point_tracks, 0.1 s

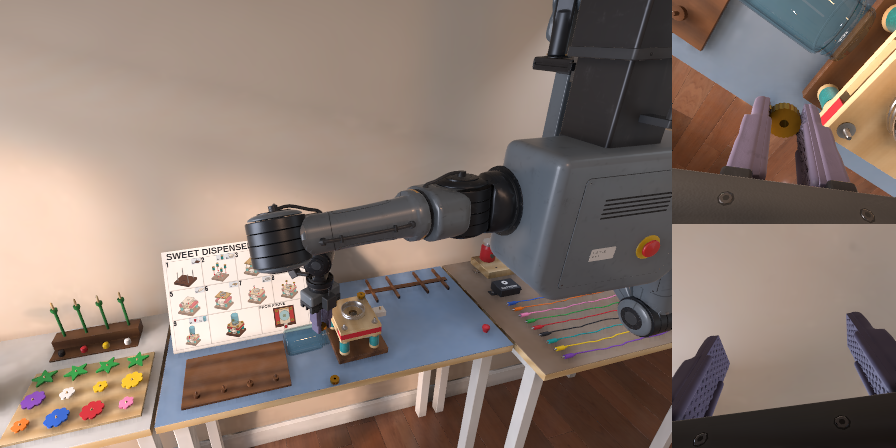R 607 -225 1260, -28 -67 69, -86 50 14, 94. L -38 268 1033, 2 90 44, 75 -30 59, 24. Base. Camera 845, -2 -90 -44
0: (545.4, 175.6, 1.178)
1: (537.8, 144.6, 1.252)
2: (505.4, 162.9, 1.268)
10: (319.1, 286.5, 0.979)
11: (327.0, 319.9, 1.045)
12: (314.3, 327.4, 1.020)
base: (0.000, 0.000, 0.000)

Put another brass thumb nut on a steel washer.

0: (545.4, 175.5, 1.178)
1: (537.7, 144.6, 1.252)
2: (505.3, 162.9, 1.268)
10: (336.8, 276.8, 0.992)
11: (341.3, 310.6, 1.057)
12: (334.3, 317.5, 1.032)
